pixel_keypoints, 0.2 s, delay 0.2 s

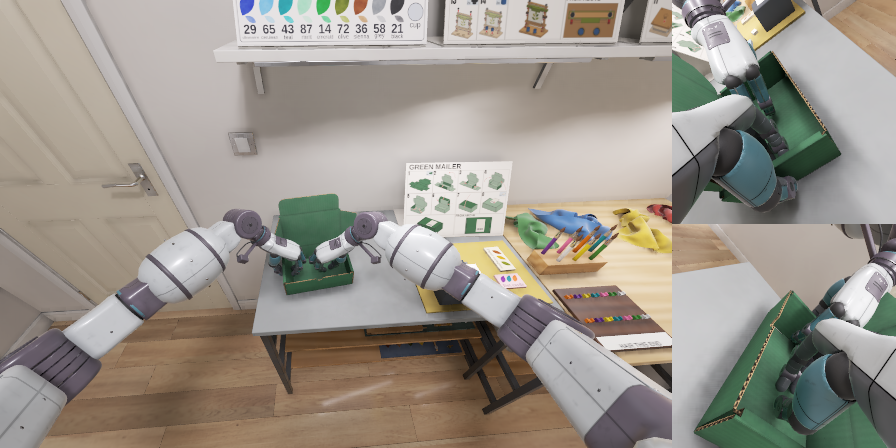R -30 154 877, -11 56 82, -98 7 -19, 8, tips 21 47 150, 29 71 152, 6 80 154. L -170 164 850, -11 71 69, -97 6 -22, 20, tips 22 -40 152, 30 -80 154, 6 -81 154. Base. Camera 1525, 0 -74 -67

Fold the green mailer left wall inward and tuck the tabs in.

R495544517498566516486568513t500490503i501508503m500500500 L449536508447570508453569504t502481494i499515496m500507498 B500500500
